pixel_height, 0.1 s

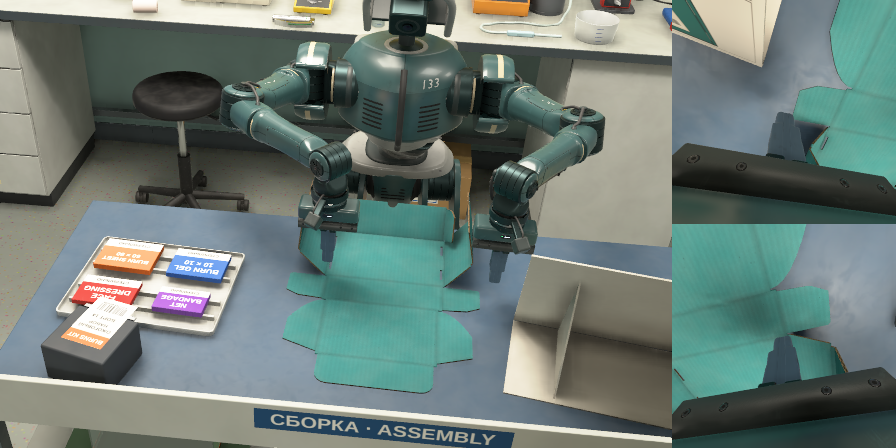R 17 949 1249, 0 100 0, -99 0 12, 0. L 334 948 1197, -2 100 0, -99 -2 13, 0. Base. Camera 1013, 2 57 82, 100 -3 0

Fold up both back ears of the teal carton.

R307257058500500500501 L493283049499500500500 B500500500
